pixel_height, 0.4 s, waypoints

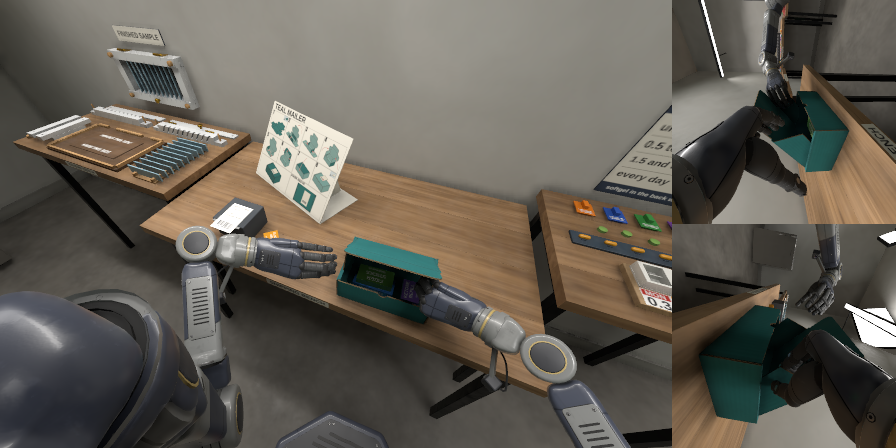R 205 519 302, -5 46 89, -98 -18 3, 2, tips 16 25 124, 20 42 122, 5 43 123, -12 47 122, -28 50 110. L -54 479 342, 56 61 56, -80 24 55, 96, tips 15 11 124, 21 -101 126, 4 -101 126, -12 -99 122, -29 -95 107. Base. Head 20 46. Camera 627, 0 72 70, 100 0 0

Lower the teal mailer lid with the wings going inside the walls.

R423286105498500501498t504509498i500496498m499500501r500501500l498500499 L311236235459475510500t500502500i500495498m499494499r500492499l500490495 B500501500 E499500
